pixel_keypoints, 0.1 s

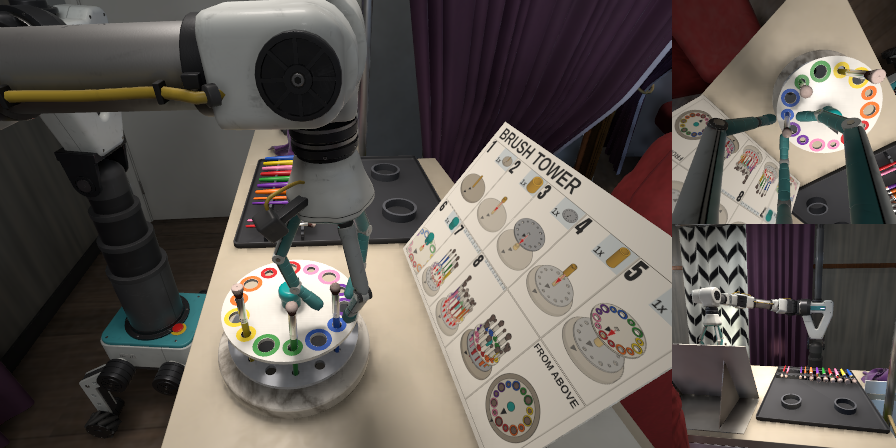R 5 96 448, 7 80 59, -42 -51 75, 32, tips 0 -20 199, 24 14 199, -17 10 199. Base. Camera 466, 0 -83 -56

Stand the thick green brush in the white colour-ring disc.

R497445442522612419491547479t500483500i515509500m484509500 B500500500
